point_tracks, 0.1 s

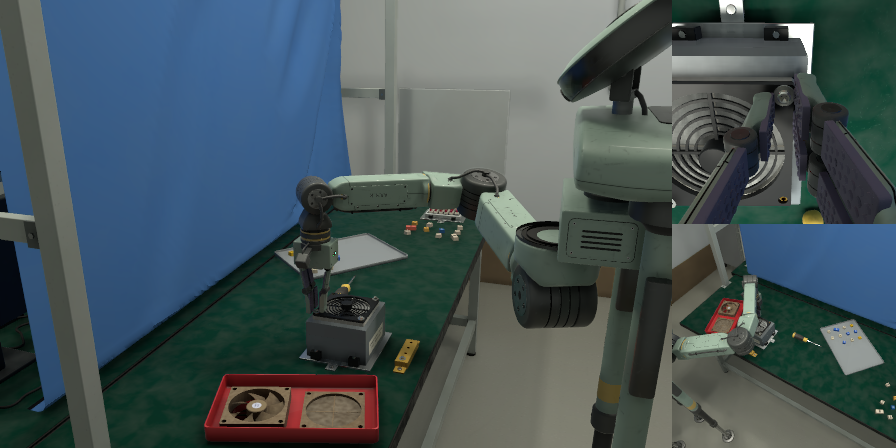R -41 173 1360, 2 95 31, -94 -10 34, 12. Base. Camera 712, -2 -95 -31
0: (315.0, 250.6, 1.322)
1: (323.4, 303.0, 1.354)
2: (309.6, 301.0, 1.365)
base: (0.000, 0.000, 0.000)

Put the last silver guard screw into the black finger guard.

0: (315.8, 241.7, 1.315)
1: (324.2, 294.6, 1.347)
2: (310.4, 292.6, 1.358)
